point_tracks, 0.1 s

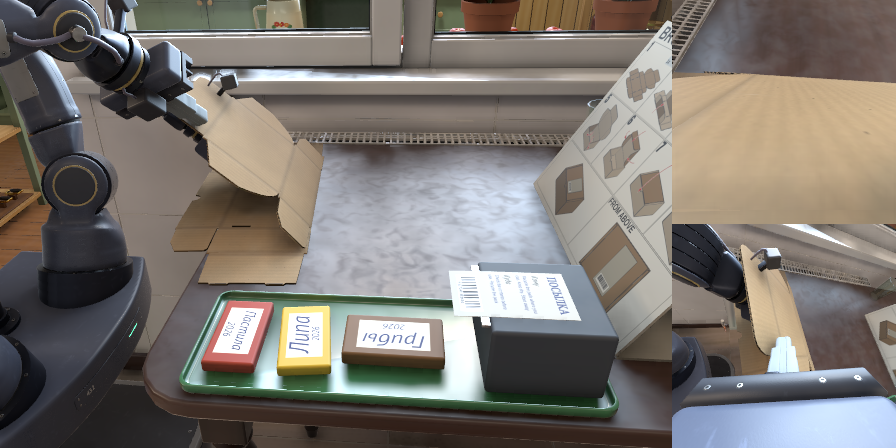R -194 -152 780, 45 27 85, 88 -27 -38, 0. L -122 -88 977, 75 60 26, -8 48 -87, 56. Base. Camera 410, -3 -88 -48
0: (130.6, 70.9, 0.678)
1: (190.4, 116.7, 0.784)
2: (201.7, 111.7, 0.776)
10: (209.6, 128.2, 0.945)
11: (260.9, 181.9, 0.943)
12: (269.2, 164.2, 1.010)
base: (0.000, 0.000, 0.000)

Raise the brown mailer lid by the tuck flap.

0: (132.0, 71.9, 0.679)
1: (191.5, 117.6, 0.785)
2: (202.9, 112.6, 0.777)
10: (210.4, 131.4, 0.948)
11: (260.6, 186.0, 0.948)
12: (268.8, 168.2, 1.015)
